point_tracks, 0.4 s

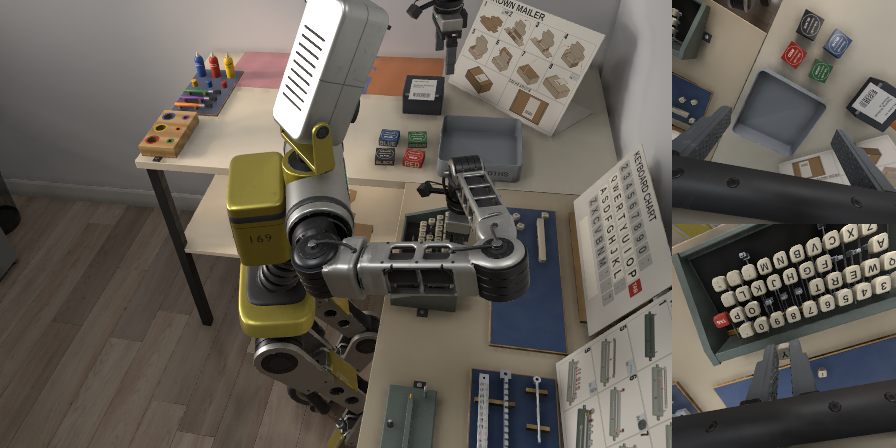R 267 49 1310, 7 72 69, 30 -67 68, 14. L 265 -408 1468, 7 72 69, -7 -68 72, 110. Base. Camera 1051, -7 -72 -69
0: (461.4, 204.5, 1.228)
1: (456.2, 250.9, 1.298)
2: (458.7, 240.1, 1.321)
10: (446.6, 8.5, 1.386)
11: (438.3, 43.5, 1.515)
12: (449.3, 69.3, 1.421)
base: (0.000, 0.000, 0.000)

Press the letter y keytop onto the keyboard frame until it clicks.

0: (438.4, 193.8, 1.264)
1: (435.3, 237.4, 1.340)
2: (436.0, 231.2, 1.354)
10: (446.5, 8.4, 1.386)
11: (438.3, 43.5, 1.515)
12: (449.2, 69.3, 1.421)
